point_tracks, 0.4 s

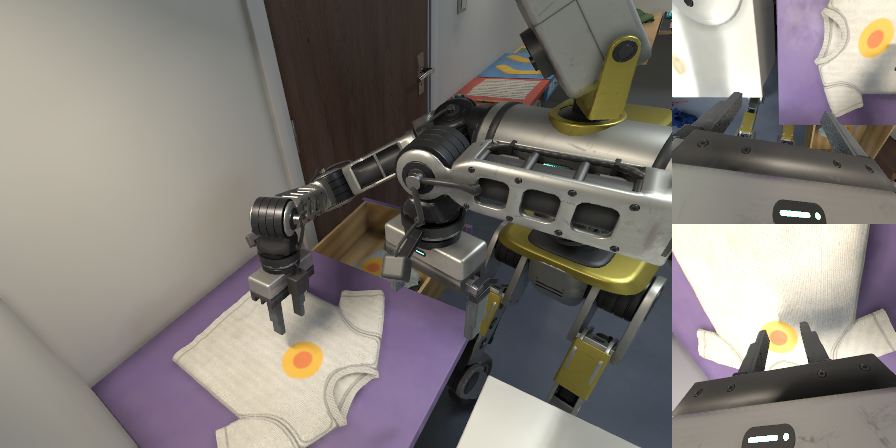R -85 171 664, 5 87 49, 57 -43 70, 44. L 129 106 489, 15 80 58, -64 -37 68, 110. Base. Camera 719, -15 -80 -58
0: (280.2, 262.9, 0.605)
1: (276.4, 327.6, 0.642)
2: (299.4, 306.2, 0.687)
10: (431.6, 231.1, 0.419)
11: (394.7, 278.9, 0.533)
12: (474.4, 329.3, 0.445)
base: (0.000, 0.000, 0.000)

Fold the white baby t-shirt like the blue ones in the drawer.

0: (280.2, 263.1, 0.605)
1: (276.4, 327.7, 0.642)
2: (299.3, 306.3, 0.687)
10: (431.5, 231.3, 0.419)
11: (394.6, 279.0, 0.533)
12: (474.3, 329.4, 0.445)
base: (0.008, 0.000, -0.017)
